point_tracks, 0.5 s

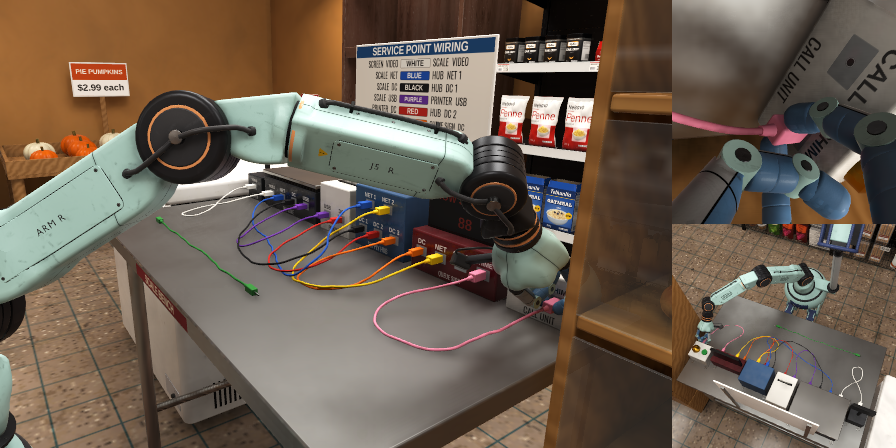R 304 114 714, 50 67 56, 65 -71 26, 20, tips 0 29 102, 12 2 142, -13 0 142. Base. Camera 1153, 1 -96 -28
0: (524.2, 249.8, 0.647)
1: (540.8, 314.0, 0.709)
2: (556.0, 292.9, 0.719)
3: (0.000, 0.029, 0.102)
4: (0.012, 0.002, 0.142)
5: (-0.013, 0.000, 0.142)
base: (0.000, 0.000, 0.000)

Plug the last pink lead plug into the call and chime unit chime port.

0: (523.7, 249.4, 0.648)
1: (537.0, 318.0, 0.707)
2: (558.5, 288.2, 0.722)
3: (0.000, 0.028, 0.101)
4: (0.022, 0.010, 0.143)
5: (-0.024, 0.009, 0.143)
